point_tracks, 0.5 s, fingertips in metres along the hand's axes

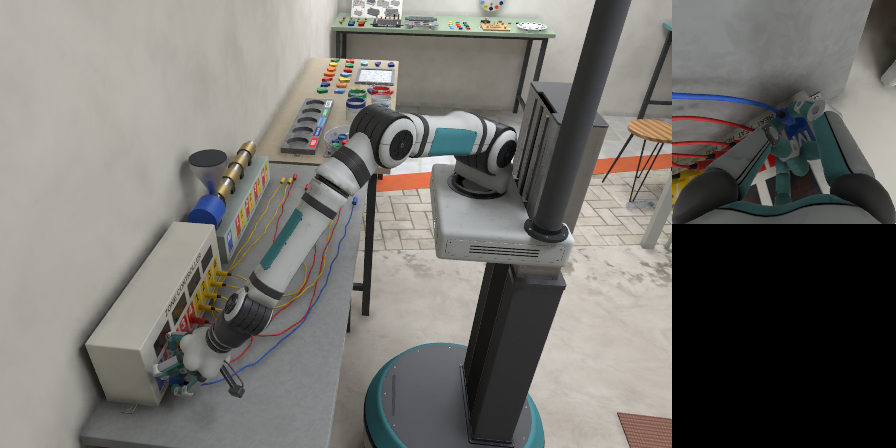R -323 315 1008, -65 62 44, -76 -55 -35, 38, tips 0 28 100, 18 -4 148, 16 22 107, -17 21 107, -7 -2 142. Base. Camera 872, 0 -83 -56
0: (209.0, 347.1, 0.955)
1: (189.6, 382.9, 1.019)
2: (165.0, 370.2, 0.998)
3 thumb: (0.000, 0.028, 0.100)
4 index: (0.018, -0.004, 0.148)
5 middle: (0.016, 0.022, 0.107)
6 ring: (-0.017, 0.021, 0.107)
7 little: (-0.007, -0.002, 0.142)
base: (0.000, 0.000, 0.000)

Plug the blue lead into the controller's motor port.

0: (203.4, 346.0, 0.957)
1: (184.4, 381.8, 1.020)
2: (159.6, 369.0, 1.000)
4 index: (-0.002, 0.001, 0.136)
5 middle: (0.016, 0.021, 0.108)
6 ring: (-0.016, 0.022, 0.108)
7 little: (0.008, -0.001, 0.132)
